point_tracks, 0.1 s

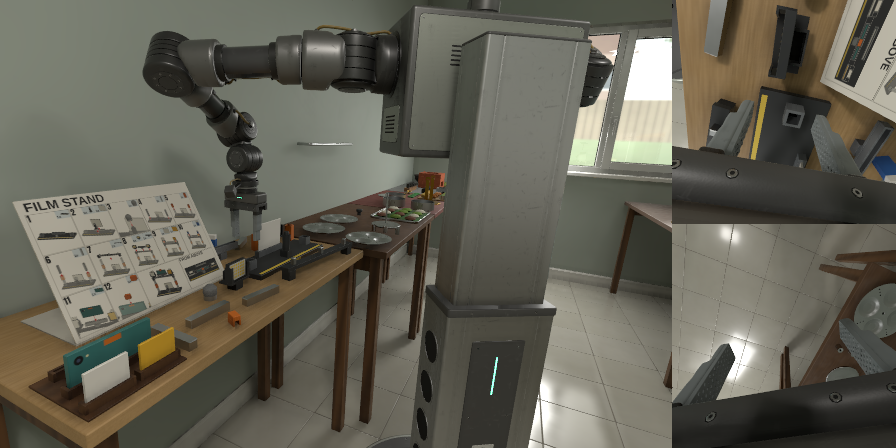R 471 -249 1348, -5 97 23, -99 -1 -14, 110. L -251 28 1045, -4 97 24, -90 -14 42, 62. Camera 417, 4 -97 -23
0: (470.1, 119.4, 1.321)
1: (482.8, 154.6, 1.357)
2: (448.7, 153.2, 1.339)
10: (244.5, 190.6, 1.017)
11: (233.7, 231.0, 1.062)
12: (257.1, 235.4, 1.028)

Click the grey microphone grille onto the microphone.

0: (470.1, 119.5, 1.321)
1: (482.7, 154.7, 1.357)
2: (448.7, 153.3, 1.340)
10: (230.7, 199.7, 0.972)
11: (220.0, 241.6, 1.016)
12: (244.0, 246.5, 0.982)
